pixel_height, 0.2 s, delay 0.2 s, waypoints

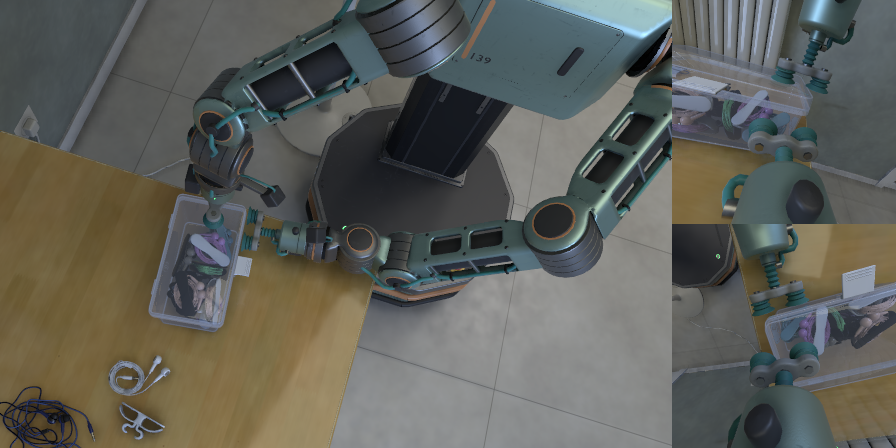R -54 972 406, -6 100 -3, -14 -4 -99, 0. L -6 1023 390, -98 9 17, 17 0 99, 40. Camera 1075, 13 92 37, 99 -14 0

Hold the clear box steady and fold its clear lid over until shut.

R172194103501489501500 L268224079496500477500
